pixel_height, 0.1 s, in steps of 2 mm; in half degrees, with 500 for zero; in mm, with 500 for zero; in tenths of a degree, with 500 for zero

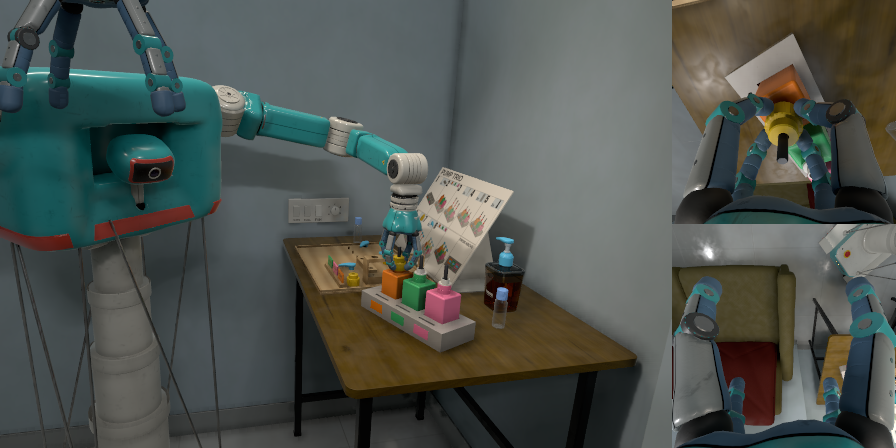R -193 6 410, 0 100 0, 54 0 84, 126, tips 0 -73 123, 72 0 123, 0 72 123, -72 0 123. L 154 354 1017, -2 100 0, 64 1 77, 31, tips 0 22 124, 22 0 124, 0 -22 124, -23 0 124. Base. Camera 1222, 1 26 97, 100 -3 0

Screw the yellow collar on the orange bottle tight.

L398261434500500500483t500490495i484500492m500515493r515500493 B500500500
